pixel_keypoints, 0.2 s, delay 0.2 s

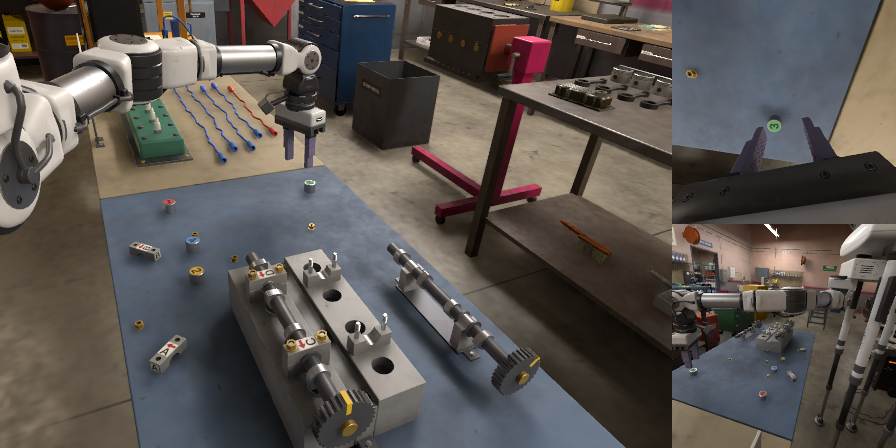R -85 -150 1089, -6 85 52, -76 -37 53, 50. Base. Camera 530, 6 -85 -52

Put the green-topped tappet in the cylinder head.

R475340511485422511463408511
